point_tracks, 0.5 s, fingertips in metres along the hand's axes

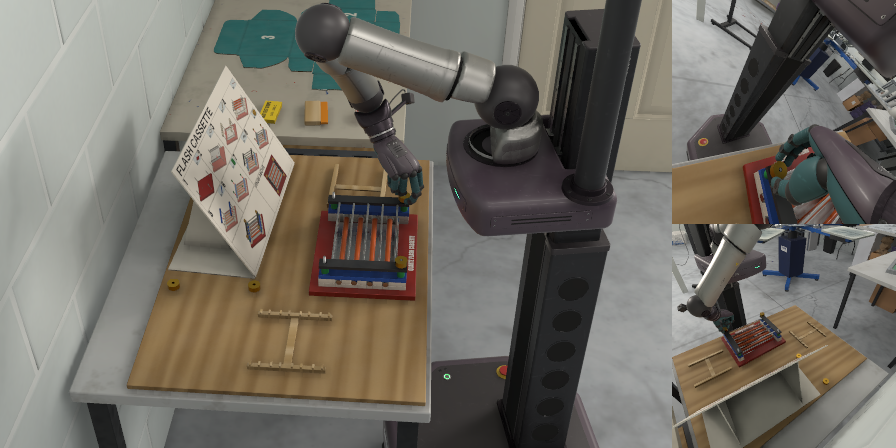R 149 -67 2048, 1 77 64, 65 48 -59, 21, tips 15 29 125, 24 65 126, 6 66 125, -10 40 66, -22 39 60. Base. Camera 1345, -1 -78 -63
0: (405.1, 147.5, 1.972)
1: (396.6, 188.2, 2.060)
2: (409.7, 196.9, 2.036)
3 thumb: (0.015, 0.029, 0.125)
4 index: (0.024, 0.065, 0.126)
5 middle: (0.006, 0.066, 0.125)
6 ring: (-0.010, 0.040, 0.066)
7 little: (-0.022, 0.039, 0.060)
base: (0.000, 0.000, 0.000)

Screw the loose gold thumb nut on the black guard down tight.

0: (405.2, 147.5, 1.971)
1: (399.7, 190.2, 2.054)
2: (406.8, 194.9, 2.041)
3 thumb: (0.017, 0.048, 0.118)
4 index: (0.022, 0.055, 0.122)
5 middle: (0.006, 0.056, 0.121)
6 ring: (-0.010, 0.040, 0.063)
7 little: (-0.021, 0.039, 0.057)
